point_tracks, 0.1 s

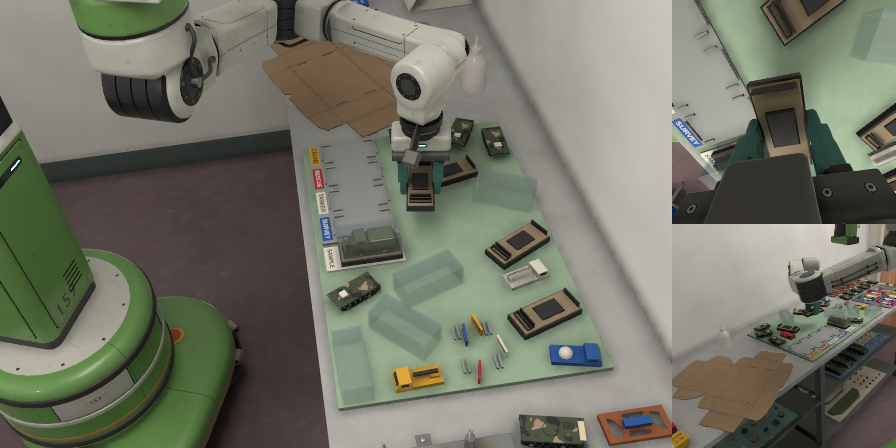R 147 -69 1234, 8 70 71, 99 0 -11, 47. Base. Camera 935, -8 -70 -71
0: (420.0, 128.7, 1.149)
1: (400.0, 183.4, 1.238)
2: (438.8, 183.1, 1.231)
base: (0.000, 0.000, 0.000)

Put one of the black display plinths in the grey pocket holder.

0: (406.2, 121.5, 1.164)
1: (390.8, 172.5, 1.259)
2: (422.4, 179.5, 1.239)
